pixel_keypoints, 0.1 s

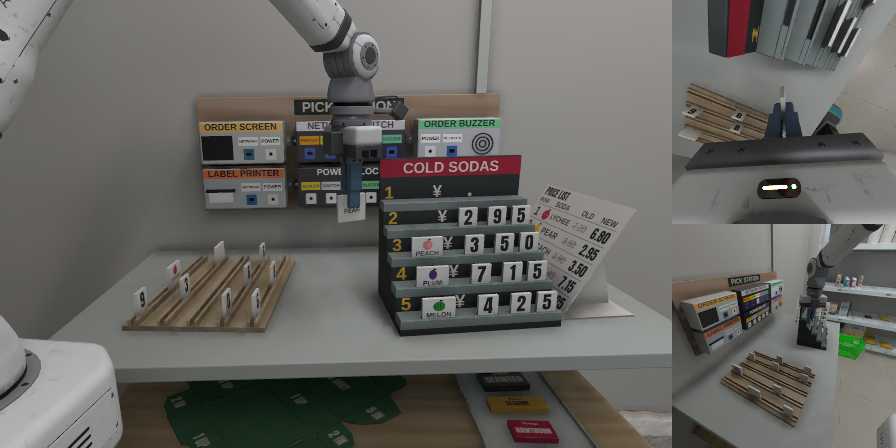R 26 -41 750, 1 97 25, 47 21 -85, 4. Camera 337, -1 -97 -24

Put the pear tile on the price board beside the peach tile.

R549348485547458483551460487
